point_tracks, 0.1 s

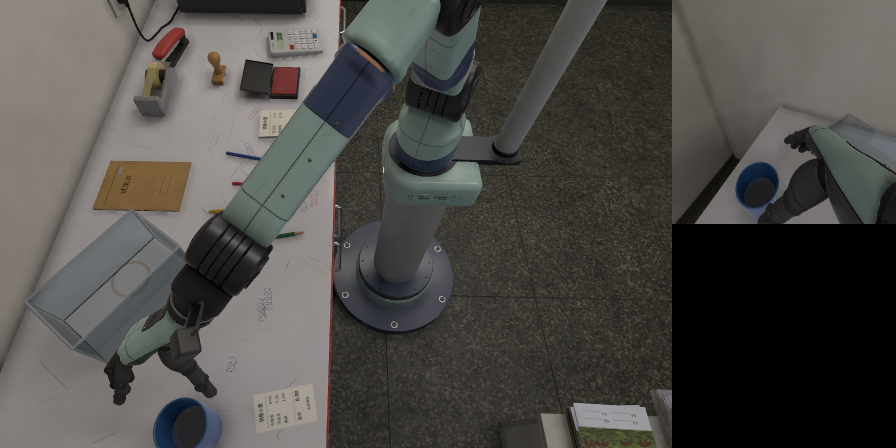R -229 225 537, 2 88 48, -100 3 -2, 96, tips 15 -12 123, 21 106 124, 4 106 125, -13 107 122, -28 104 102. Camera 1529, 0 -50 -87
0: (141.7, 322.8, 0.479)
1: (207.5, 388.9, 0.538)
2: (120.3, 392.3, 0.536)
3: (0.015, -0.012, 0.123)
4: (0.021, 0.106, 0.124)
5: (0.004, 0.106, 0.125)
6: (-0.013, 0.107, 0.122)
7: (-0.028, 0.104, 0.102)

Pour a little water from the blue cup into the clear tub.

0: (153.0, 334.9, 0.491)
1: (216.1, 398.3, 0.550)
2: (130.9, 401.6, 0.548)
